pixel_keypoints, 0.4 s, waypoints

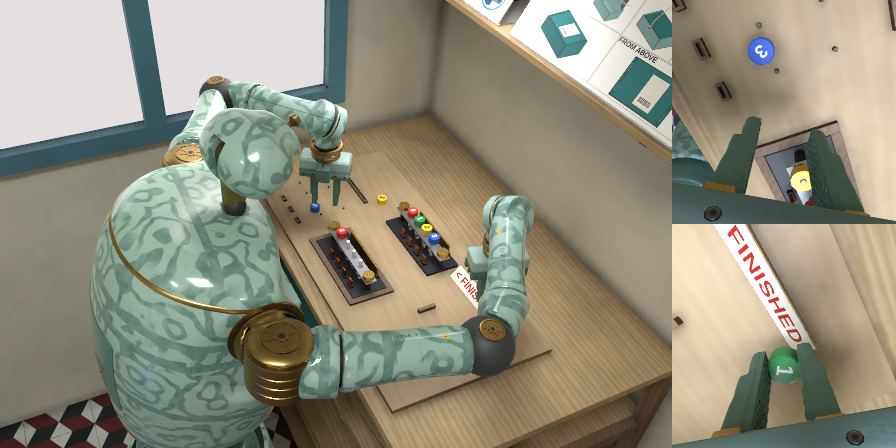R 306 145 1378, -2 76 65, 99 -7 12, 22. L -25 -59 1576, -3 76 65, 99 12 -11, 37. Base. Camera 1080, 2 -76 -65

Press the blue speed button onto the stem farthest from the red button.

R618505516605572516613569515 L480388534491454531468447534 B500500500
